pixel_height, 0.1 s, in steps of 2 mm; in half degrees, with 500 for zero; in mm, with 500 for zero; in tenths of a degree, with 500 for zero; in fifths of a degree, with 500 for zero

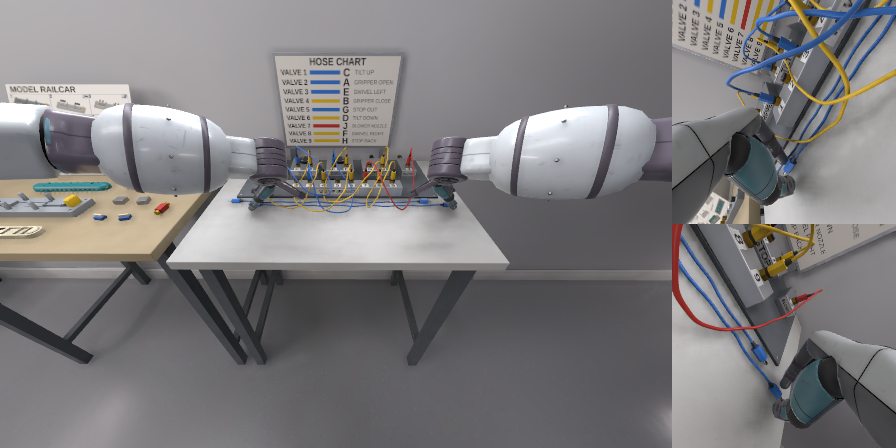R 356 394 584, 58 82 5, 1 -6 100, 8, tips 22 38 153, 23 79 155, 9 54 93. L -253 397 582, -57 82 5, -2 5 -100, 9, tips 21 -37 153, 23 -79 155, 8 -54 93. Base. Head 0 40. Camera 1272, 0 64 77, 100 0 0

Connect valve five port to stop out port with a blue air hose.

R450203436500500500499t500500500i500499500m500500500 L254203435500500500501t500500500i500500500m500499500 B500500500
